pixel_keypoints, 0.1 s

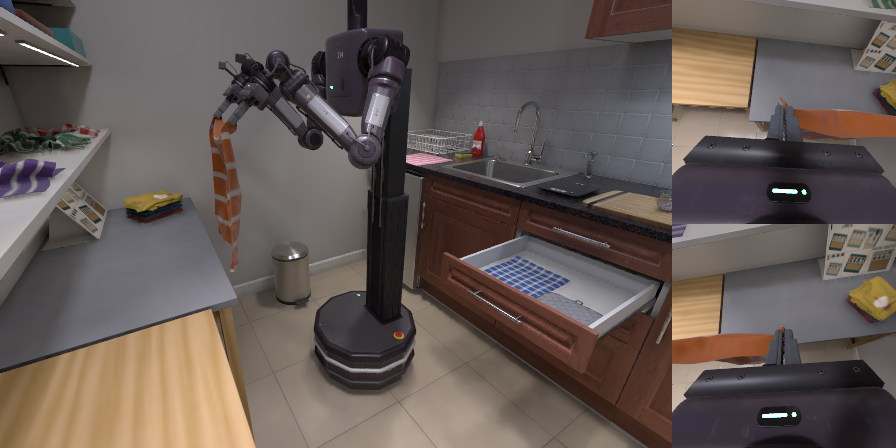R -432 -400 1178, -61 79 -4, -46 -31 84, 2. L -302 -303 944, -63 78 0, -46 -37 81, 2. Base. Camera 1356, -2 -92 -39

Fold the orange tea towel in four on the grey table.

R402308507382347511381346503 L422310509397357505397357513 B500500500
